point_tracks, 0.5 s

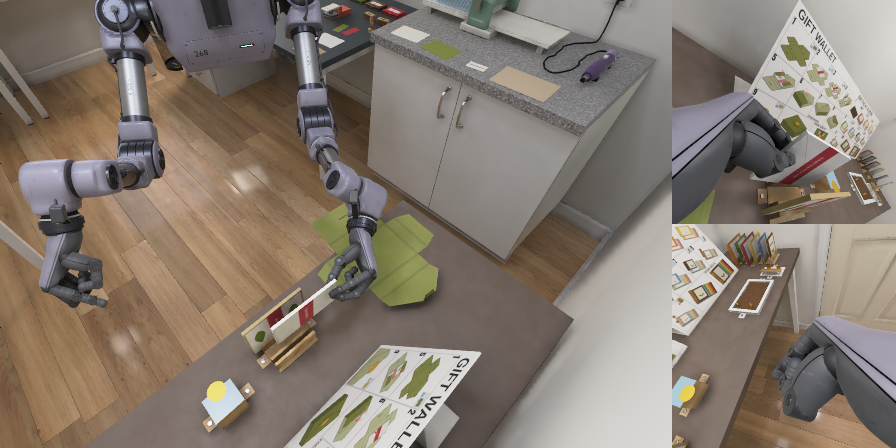R -428 139 668, 61 69 39, -69 70 -16, 0, tips 21 44 81, 20 47 125, 5 43 74, -11 40 66, -27 38 60. L -6 128 720, -74 64 -23, -67 -66 34, 0, tips 15 -38 124, 21 -53 126, 5 -54 125, -12 -42 57, -28 -39 51. Base. Camera 765, -2 -63 -78
0: (38.6, 256.4, 0.621)
1: (104.2, 295.3, 0.669)
2: (95.5, 303.4, 0.666)
3: (0.021, 0.044, 0.081)
4: (0.020, 0.047, 0.125)
5: (0.005, 0.043, 0.074)
6: (-0.011, 0.040, 0.066)
7: (-0.027, 0.038, 0.060)
10: (375.5, 248.4, 0.748)
11: (328.7, 284.7, 0.724)
12: (335.6, 292.1, 0.717)
13: (0.015, -0.038, 0.124)
14: (0.021, -0.053, 0.126)
15: (0.005, -0.054, 0.125)
16: (-0.012, -0.042, 0.057)
17: (-0.028, -0.039, 0.051)
base: (0.000, 0.000, 0.000)

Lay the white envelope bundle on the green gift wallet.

0: (39.1, 256.4, 0.621)
1: (104.6, 295.2, 0.670)
2: (95.9, 303.3, 0.667)
4: (0.020, 0.047, 0.124)
6: (-0.011, 0.040, 0.067)
10: (416.8, 218.6, 0.798)
11: (371.5, 247.9, 0.776)
12: (376.7, 255.4, 0.779)
13: (0.018, -0.062, 0.115)
14: (0.020, -0.038, 0.120)
15: (0.005, -0.044, 0.119)
16: (-0.012, -0.042, 0.056)
17: (-0.027, -0.039, 0.051)
